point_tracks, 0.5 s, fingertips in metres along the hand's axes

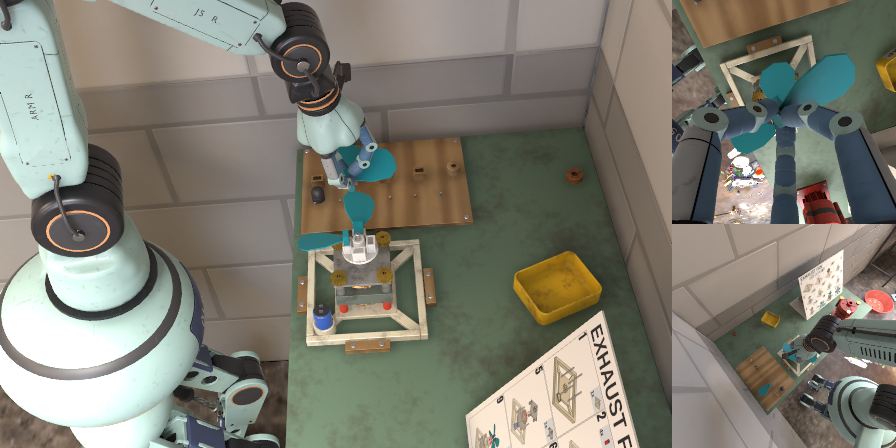R 20 -77 1129, 27 57 77, 69 44 -57, 5, tips 0 -15 146, 4 3 142, -9 7 145. Base. Camera 1035, -10 -64 -77
0: (325.5, 115.0, 1.037)
1: (342.7, 167.3, 1.137)
2: (354.6, 174.2, 1.122)
3 thumb: (0.000, -0.015, 0.146)
4 index: (0.004, 0.003, 0.142)
5 middle: (-0.009, 0.007, 0.145)
base: (0.000, 0.000, 0.000)

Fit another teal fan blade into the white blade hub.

0: (346.4, 159.8, 1.025)
1: (365.4, 211.6, 1.121)
2: (372.7, 220.4, 1.106)
3 thumb: (0.000, 0.003, 0.137)
4 index: (-0.007, -0.001, 0.135)
5 middle: (0.009, -0.014, 0.129)
